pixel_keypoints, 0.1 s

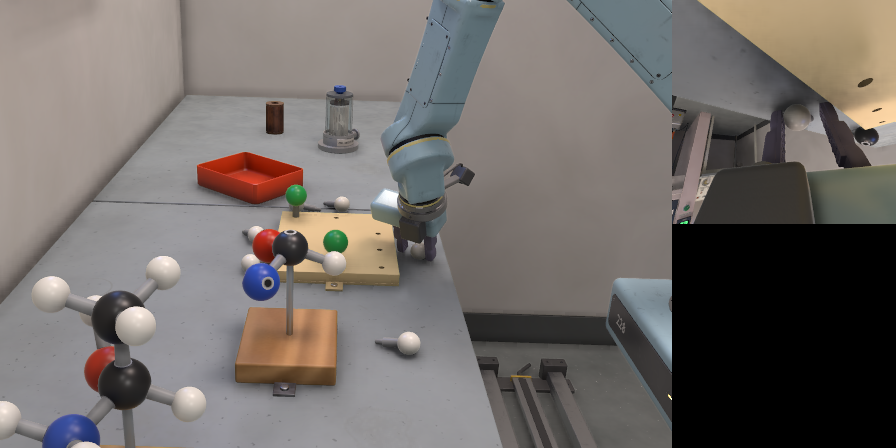R 136 40 1136, 15 72 68, -84 -27 47, 36. Base. Camera 475, 3 -93 -37

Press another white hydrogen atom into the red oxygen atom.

R583449500595542507584536492 B500500500
